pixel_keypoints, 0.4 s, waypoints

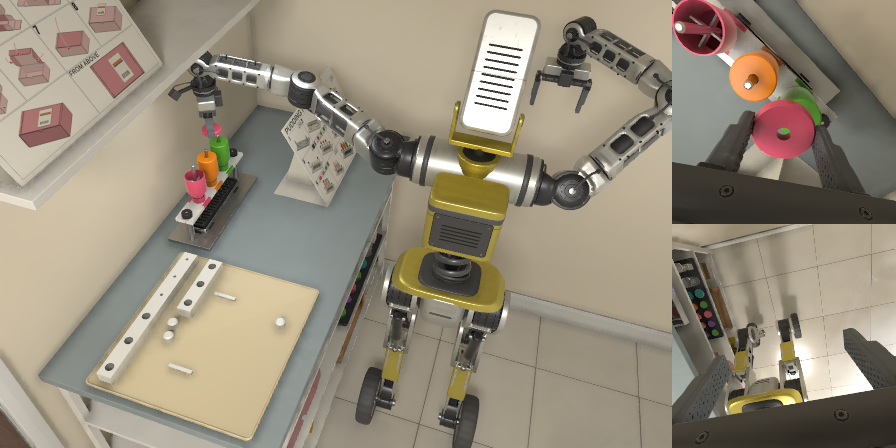R 601 -329 1550, -2 72 70, 95 22 -20, 110. L -370 -284 1668, -2 71 70, -21 -69 70, 56. Base. Camera 1250, 2 -72 -70

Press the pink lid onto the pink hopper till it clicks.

R730260499693313500741326500 L369302500374345498375365502 B401500501
